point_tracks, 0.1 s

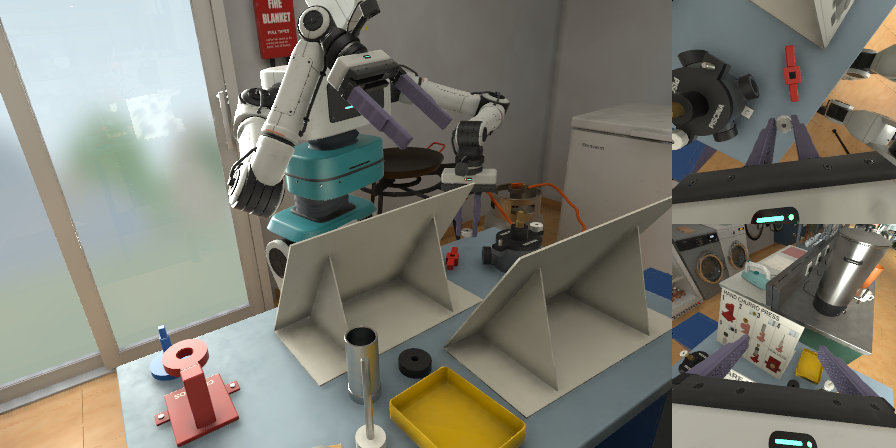R 142 -154 709, 67 71 -21, -61 37 -70, 128. L 347 18 1162, 8 91 40, -94 -6 34, 29. Base. Camera 574, -8 -91 -41
0: (372.0, 80.1, 0.734)
1: (443.1, 118.5, 0.761)
2: (399.8, 138.6, 0.658)
10: (467.6, 187.0, 1.114)
11: (456.4, 229.1, 1.170)
12: (475.6, 230.4, 1.153)
base: (0.000, 0.000, 0.000)

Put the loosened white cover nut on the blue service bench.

0: (372.0, 80.1, 0.735)
1: (443.0, 118.6, 0.761)
2: (399.7, 138.6, 0.658)
10: (473.6, 190.6, 1.137)
11: (463.7, 231.3, 1.195)
12: (480.0, 233.3, 1.176)
